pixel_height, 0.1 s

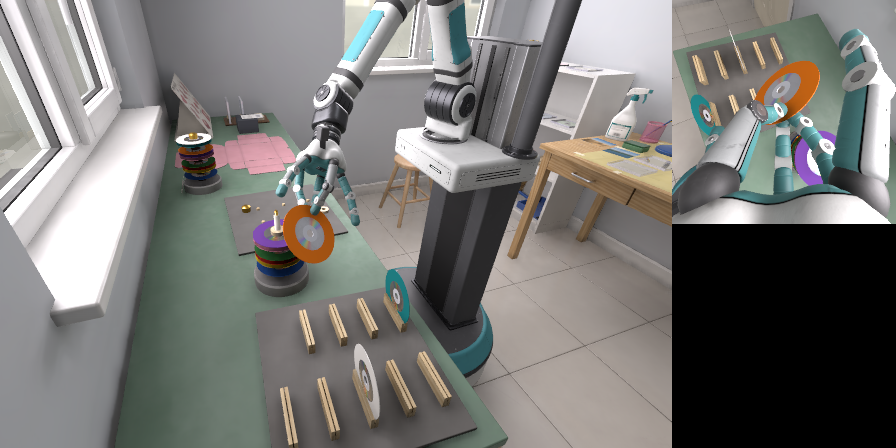R -41 347 596, -15 66 -74, -60 53 60, 0, tips 0 -7 146, 89 -29 145, 6 5 147, -5 4 150, -90 -30 145. Base. Camera 606, 1 54 84, 100 -2 0

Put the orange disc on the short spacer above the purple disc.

R311201258489509487500t500510494i500500500m491491492r511485490l500500500 B500500500
